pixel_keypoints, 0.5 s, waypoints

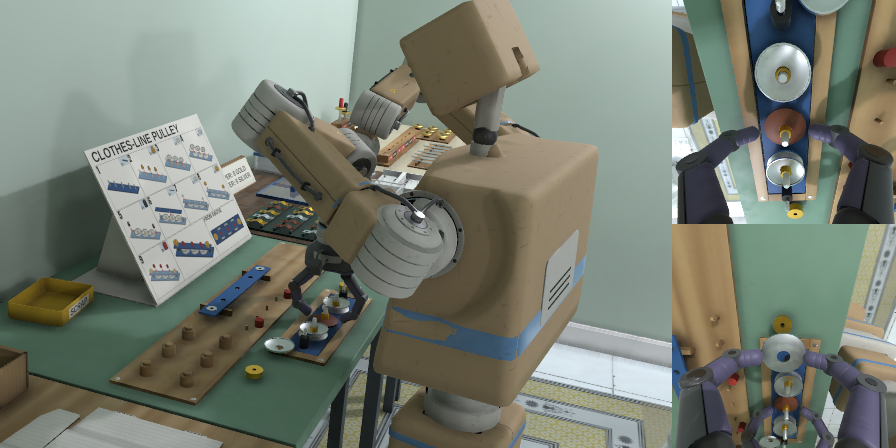R 21 82 1556, -10 94 32, 94 19 -27, 41, tips 0 -30 130, 0 28 131. L -19 167 1431, -9 94 32, -95 -18 26, 53, tips 0 35 134, 0 -35 134. Base. Camera 635, 9 -94 -32

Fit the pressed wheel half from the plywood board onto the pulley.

R516474500499558499521565501t500507498i500489496 L493554505467640505509654504t500500500i500499500 B500500500
